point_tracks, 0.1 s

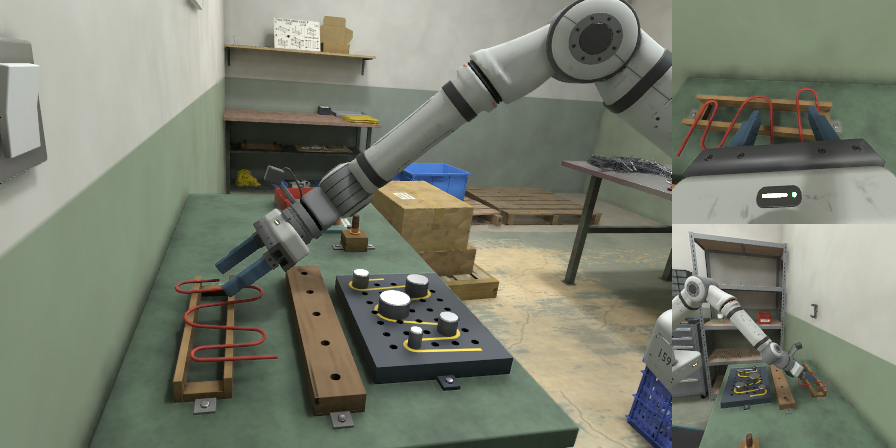R -163 78 675, -80 59 -11, -36 -33 87, 68. Camera 371, 7 -94 -33
0: (291.8, 228.0, 0.688)
1: (231.8, 287.7, 0.637)
2: (223.3, 262.8, 0.713)

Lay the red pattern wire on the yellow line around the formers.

0: (292.1, 231.2, 0.690)
1: (232.3, 290.9, 0.639)
2: (223.9, 265.7, 0.715)
